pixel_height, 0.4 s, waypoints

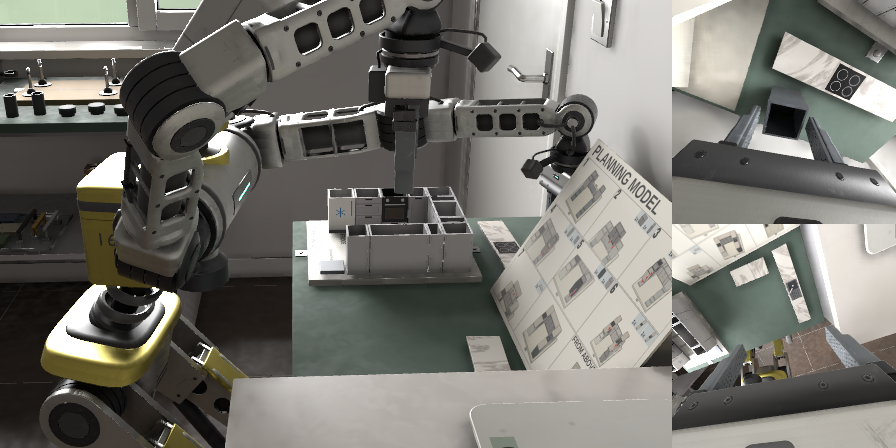R 82 318 915, 0 100 0, -12 0 -99, 110. L 388 577 1294, 0 100 0, -26 0 97, 64. Base. Camera 648, 0 40 92, 100 0 0

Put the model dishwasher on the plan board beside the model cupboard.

R405164329 L561239059500500500500 B500500500
